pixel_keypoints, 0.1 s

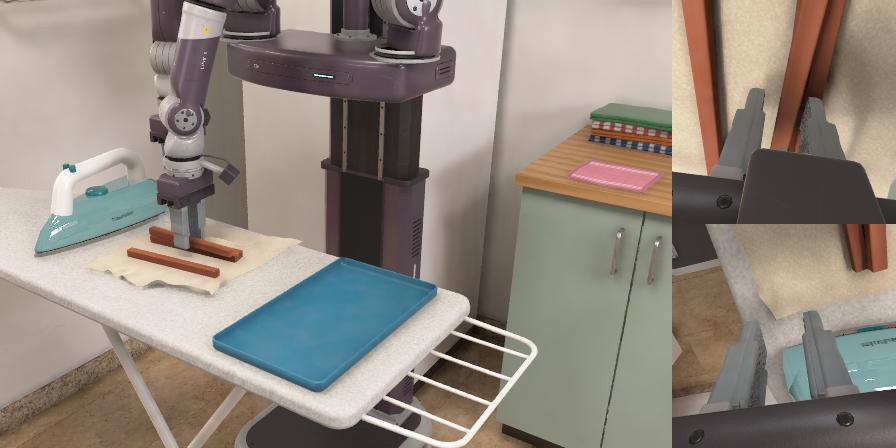R -297 -93 1375, -1 92 38, -61 30 -74, 30. L -262 24 1280, -2 92 38, 52 -32 79, 30. Base. Camera 1425, 1 -92 -38

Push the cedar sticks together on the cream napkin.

R341335500355422500336431500 L349424500360514496347523505 B500500500
